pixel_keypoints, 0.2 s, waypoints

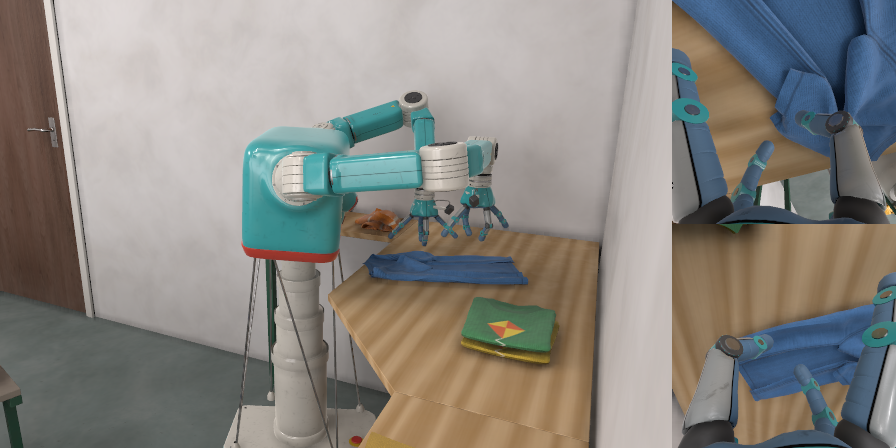R 356 25 1409, 0 96 27, -41 -25 88, 34, tips 0 -24 123, 96 0 108, 0 24 123, -96 0 108. L 259 47 1646, 0 97 24, 2 24 -97, 35, tips 0 24 123, 96 0 108, 0 -24 123, -96 0 108. Base. Camera 564, 0 -96 -28

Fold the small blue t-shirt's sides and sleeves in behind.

R641445500643517503632510498t500500500i500500500m500499500r501500501 L582470510583533505579525511t500500500i500500500m500501500r500500500 B500500500
